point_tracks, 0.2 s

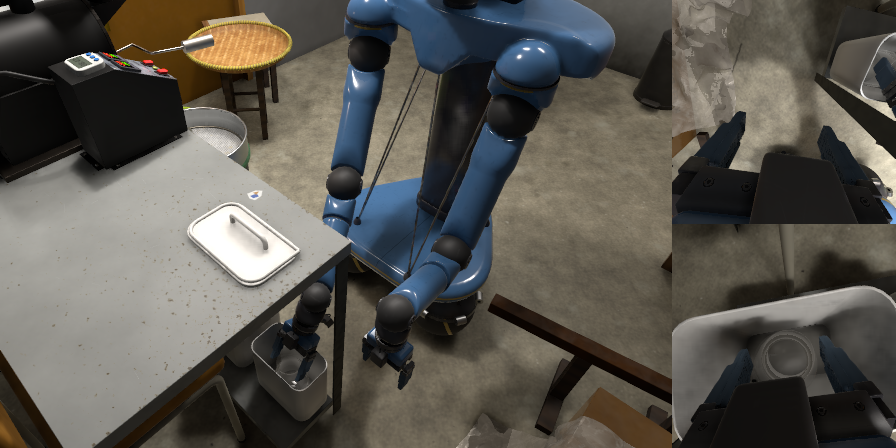R -129 378 1288, -35 86 36, -73 -49 47, 87. L 115 335 1110, -2 70 71, -73 -49 47, 94. Camera 1431, 2 -70 -71
0: (301.7, 328.4, 1.245)
1: (300.9, 376.0, 1.263)
2: (273.8, 351.0, 1.313)
10: (389.3, 339.6, 1.025)
11: (365.6, 351.7, 1.137)
12: (403.8, 383.0, 1.083)

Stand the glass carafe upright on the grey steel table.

0: (301.7, 328.4, 1.244)
1: (300.2, 375.5, 1.264)
2: (274.3, 351.6, 1.311)
10: (389.3, 339.8, 1.025)
11: (365.6, 351.9, 1.137)
12: (403.8, 383.1, 1.084)
